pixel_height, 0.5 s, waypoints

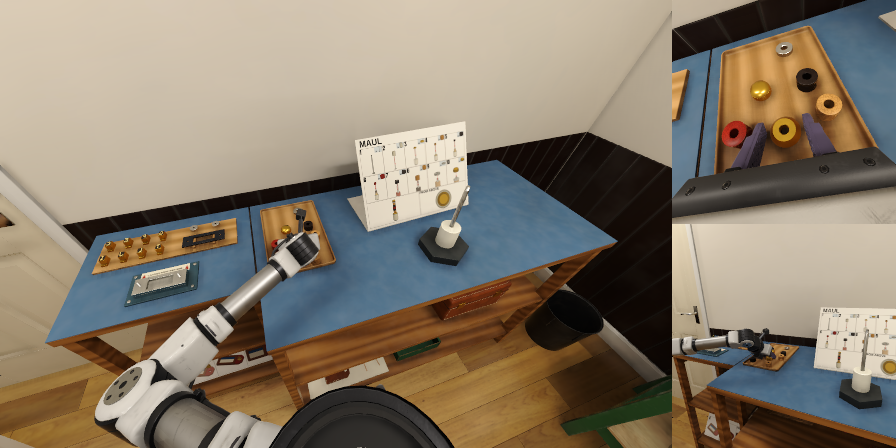R -122 609 549, -18 67 72, 97 0 25, 51. Base. Head 13 44. Camera 633, 0 69 72, 100 0 0

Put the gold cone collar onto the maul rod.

R297243013500500500500 B500500500 E500500
